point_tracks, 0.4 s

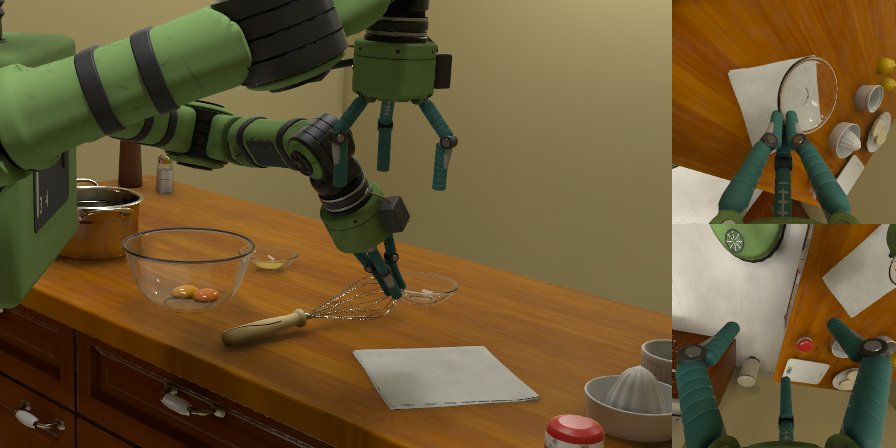R 53 -43 1132, -5 97 24, -3 -24 97, 102. L 75 82 1431, 41 77 50, 73 -60 34, 5. Camera 1433, 5 -97 -24
0: (393.1, 65.3, 1.104)
1: (391.0, 194.1, 1.073)
2: (381.7, 170.2, 1.192)
10: (356.3, 215.1, 1.372)
11: (399.3, 279.8, 1.435)
12: (385.6, 291.7, 1.427)

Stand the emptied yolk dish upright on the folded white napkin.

0: (393.1, 65.3, 1.104)
1: (391.0, 194.2, 1.073)
2: (381.6, 170.2, 1.192)
10: (366.9, 269.1, 1.367)
11: (413.7, 335.6, 1.419)
12: (401.7, 344.8, 1.415)
